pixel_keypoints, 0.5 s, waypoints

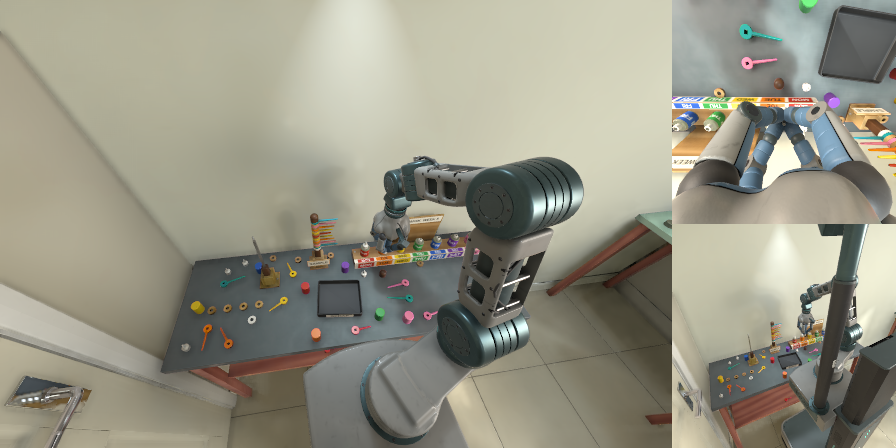R 163 74 777, 0 68 73, -80 -44 41, 3, tips 0 -11 157, 11 0 157, 0 12 158, -12 0 157. Base. Camera 788, 0 -68 -73

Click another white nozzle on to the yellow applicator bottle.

R576471574569510569566507564t500504497i493500496m500492496r507500496 B500500500
